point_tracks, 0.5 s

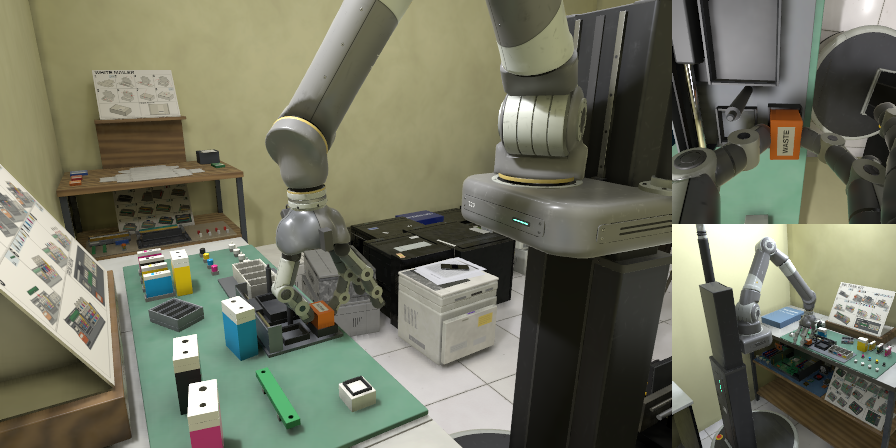R -28 137 746, 8 95 32, 89 -21 40, 23, tips 0 -23 175, 30 95 176, 0 23 178, -30 95 176. Camera 394, -3 -96 -28
0: (310.9, 238.0, 0.709)
1: (306.6, 309.2, 0.738)
2: (329.7, 301.8, 0.755)
3: (0.000, -0.023, 0.175)
4: (0.030, 0.095, 0.176)
5: (0.000, 0.023, 0.178)
6: (-0.030, 0.095, 0.176)

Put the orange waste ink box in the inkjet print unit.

0: (311.2, 243.3, 0.711)
1: (310.9, 312.7, 0.743)
2: (325.8, 307.9, 0.754)
3: (0.000, 0.009, 0.159)
4: (0.030, 0.095, 0.177)
5: (0.000, -0.026, 0.149)
6: (-0.030, 0.095, 0.177)
